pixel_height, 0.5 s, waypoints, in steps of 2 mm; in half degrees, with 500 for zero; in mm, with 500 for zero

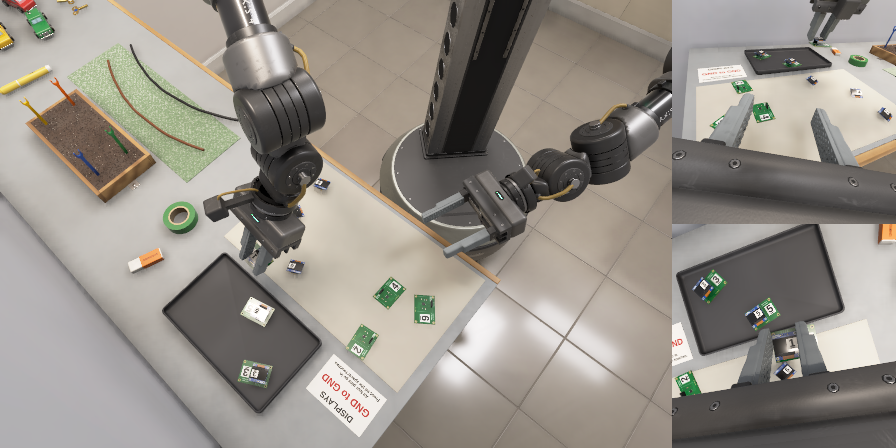R -160 634 258, -37 87 -32, -67 -1 74, 26. L 143 641 303, -90 21 -39, -37 12 92, 63. Camera 1556, -4 89 45, 100 4 0

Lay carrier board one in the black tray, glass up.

R217275436498489505474 L439232457500500500500
